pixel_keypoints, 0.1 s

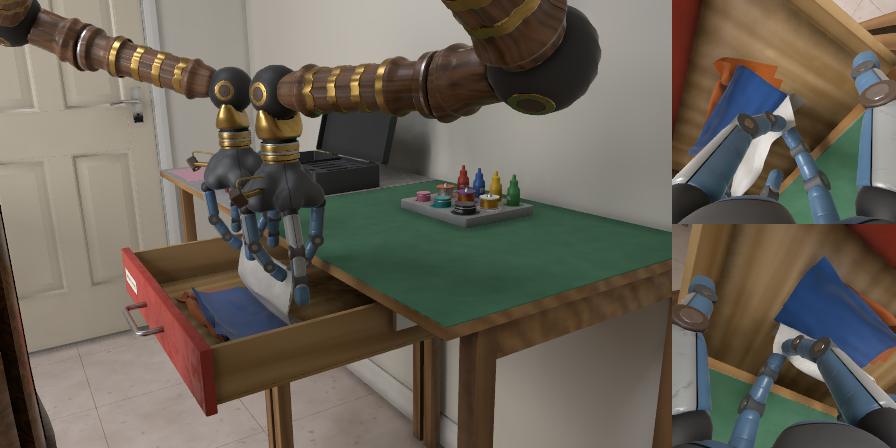R -79 75 955, 3 97 26, -26 -24 93, 195, tips 0 -116 177, 9 0 178, 0 136 163, -10 0 178. L -180 31 1133, 3 97 25, -26 -23 94, 195, tips 0 117 177, 9 0 178, 0 -138 162, -10 0 177. Base. Camera 1134, -3 -97 -26

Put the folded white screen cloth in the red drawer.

R441469499459612499436548499t500499500i494500497m500500500r506500496 L398439498398510499410555498t500500500i494500497m500499499r507500496 B500500500
